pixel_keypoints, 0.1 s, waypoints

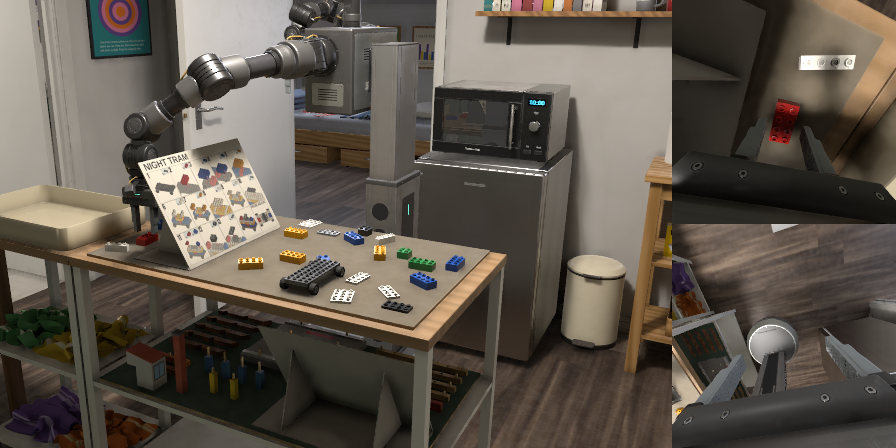R -157 -535 2724, 0 96 29, 47 -26 84, 110. L -540 13 1954, -1 96 30, -93 -11 34, 46. Base. Camera 637, 0 -96 -29

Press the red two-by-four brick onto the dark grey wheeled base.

R459251500 L308454503 B500500500
